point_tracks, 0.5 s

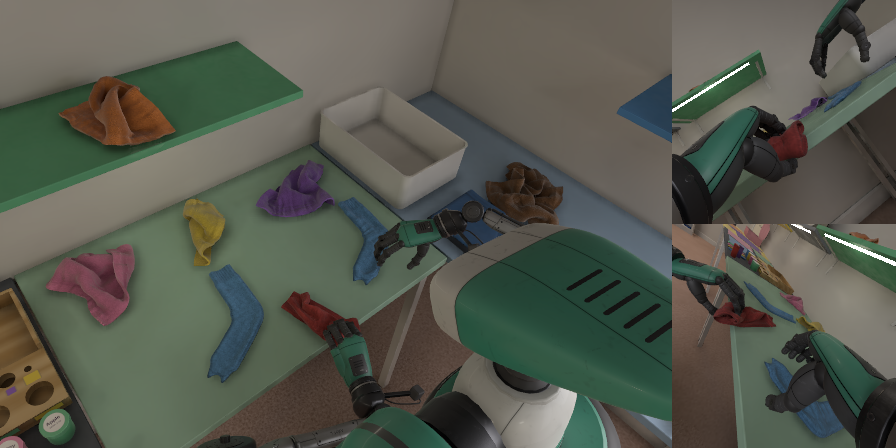R 146 95 1229, -40 67 63, -91 -17 -39, 71, tips 15 4 124, 21 89 125, 4 89 125, -13 90 122, -27 91 108. L 18 260 1151, -32 -13 94, 16 97 19, 34, tips 16 -22 124, 21 -71 126, 4 -72 126, -13 -70 121, -27 -74 110. Base. Camera 1015, 9 -68 -72
0: (419.2, 229.0, 1.154)
1: (410.4, 264.3, 1.246)
2: (378.5, 259.0, 1.211)
3: (0.015, 0.004, 0.124)
4: (0.021, 0.089, 0.125)
5: (0.004, 0.089, 0.125)
6: (-0.013, 0.090, 0.122)
7: (-0.027, 0.091, 0.108)
10: (362.5, 356.3, 1.038)
11: (344.6, 347.3, 1.156)
12: (341.1, 325.4, 1.146)
13: (0.016, -0.022, 0.124)
14: (0.021, -0.071, 0.126)
15: (0.004, -0.072, 0.126)
16: (-0.013, -0.070, 0.121)
17: (-0.027, -0.074, 0.110)
base: (0.000, 0.000, 0.000)

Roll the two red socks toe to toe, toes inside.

0: (419.2, 229.0, 1.154)
1: (410.3, 264.3, 1.246)
2: (378.6, 259.0, 1.211)
3: (0.015, 0.003, 0.124)
5: (0.004, 0.090, 0.125)
7: (-0.027, 0.092, 0.109)
10: (362.6, 353.7, 1.036)
11: (343.9, 341.9, 1.151)
12: (341.4, 326.7, 1.145)
13: (0.015, -0.029, 0.124)
14: (0.021, -0.060, 0.125)
15: (0.004, -0.062, 0.125)
16: (-0.013, -0.061, 0.122)
17: (-0.027, -0.066, 0.110)
